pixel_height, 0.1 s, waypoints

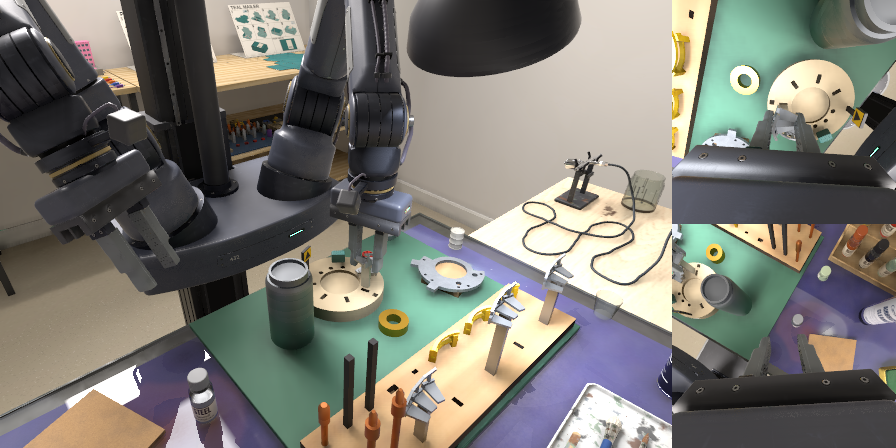R -202 289 394, 41 91 -11, -26 0 -97, 35. L 48 396 560, -2 100 0, -87 -2 49, 27. Base. Camera 488, 0 51 86, 100 0 0

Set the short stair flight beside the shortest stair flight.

R154267198500500500500 L366260090500499500498 B500500500
